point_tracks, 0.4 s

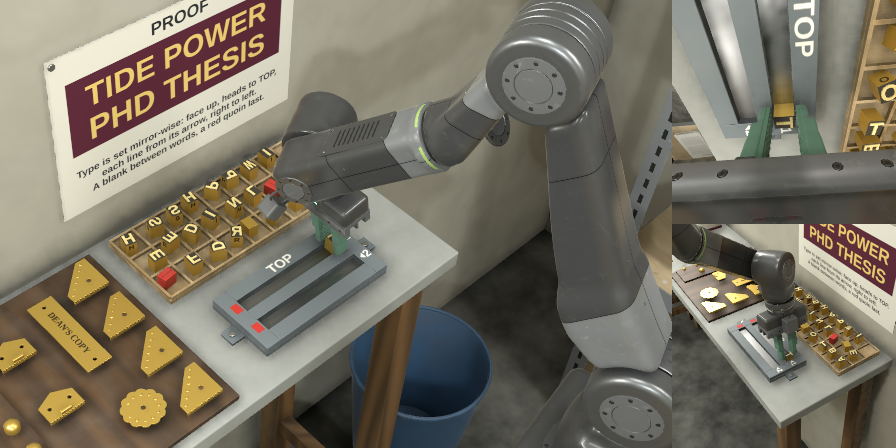R -6 20 1540, 5 60 80, -70 -55 46, 24. Camera 1149, 8 -70 -71
0: (325.2, 182.6, 1.444)
1: (341.7, 246.2, 1.529)
2: (319.6, 228.6, 1.550)

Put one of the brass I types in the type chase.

0: (325.7, 175.4, 1.436)
1: (345.4, 242.0, 1.519)
2: (317.4, 219.8, 1.545)
